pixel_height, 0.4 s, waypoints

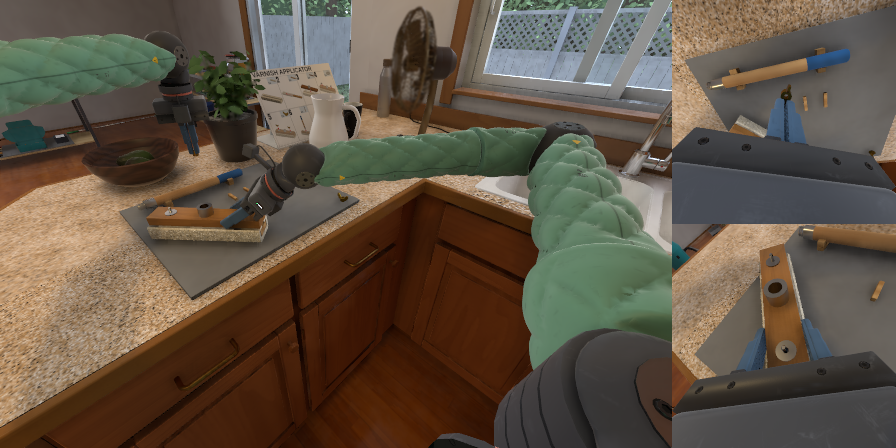R -231 349 529, -82 58 4, 5 0 100, 48. L -368 263 713, -1 100 1, 93 0 37, 3. Base. Camera 410, 0 57 82, 100 0 0

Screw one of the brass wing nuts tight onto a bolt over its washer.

R231214062500500500490 L179160148499417500497 B500500500
